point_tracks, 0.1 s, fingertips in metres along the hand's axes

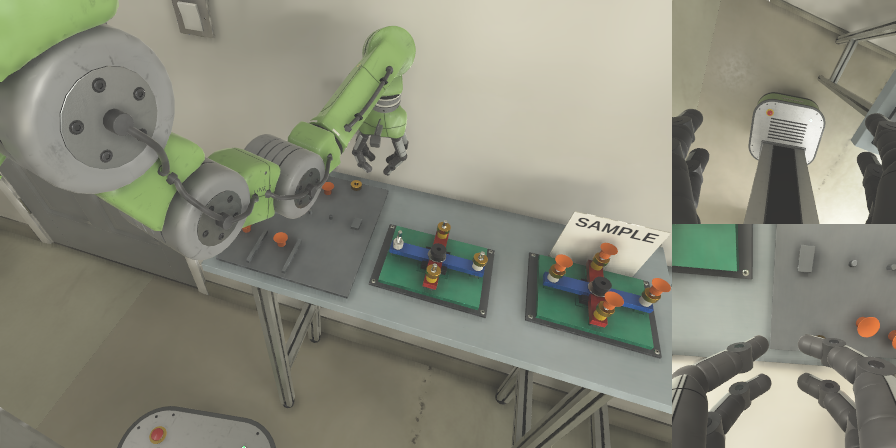R 93 -132 925, 2 63 78, -97 -16 15, 23, tips 19 -20 147, 18 19 147, -18 19 147, -18 -19 147. L -433 -107 842, -1 67 74, 100 -1 2, 126, tips 18 74 147, 18 -74 147, -18 -74 147, -18 74 147. Base. Camera 721, 0 -67 -74
0: (382.1, 115.4, 0.832)
1: (388.3, 162.8, 0.922)
2: (368.5, 160.0, 0.929)
3 thumb: (0.019, -0.020, 0.147)
4 index: (0.018, 0.019, 0.147)
5 middle: (-0.018, 0.019, 0.147)
6 ring: (-0.018, -0.019, 0.147)
10: (87.5, 115.6, 0.753)
11: (151.0, 167.8, 0.843)
12: (75.5, 168.6, 0.840)
13 thumb: (0.018, 0.074, 0.147)
14 index: (0.018, -0.074, 0.147)
15 middle: (-0.018, -0.074, 0.147)
16 ring: (-0.018, 0.074, 0.147)
base: (0.000, 0.000, 0.000)

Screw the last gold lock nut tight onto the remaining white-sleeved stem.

0: (364.2, 108.3, 0.856)
1: (370.6, 152.5, 0.952)
2: (351.2, 153.9, 0.949)
3 thumb: (0.018, -0.020, 0.147)
6 ring: (-0.018, -0.020, 0.147)
10: (87.6, 115.5, 0.753)
11: (151.0, 167.8, 0.843)
12: (75.6, 168.6, 0.841)
